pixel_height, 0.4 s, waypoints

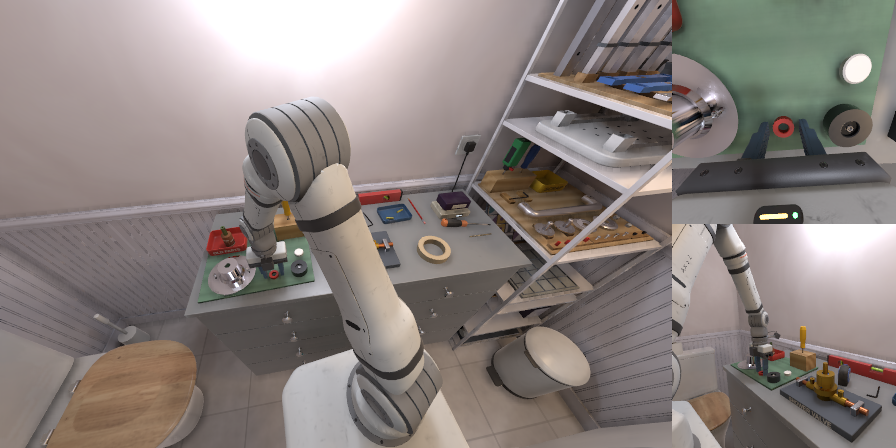R -204 638 417, 0 100 0, 98 0 22, 42. Base. Camera 664, 0 70 71, 100 0 0

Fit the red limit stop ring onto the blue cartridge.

R273272025500500500500 B501500500
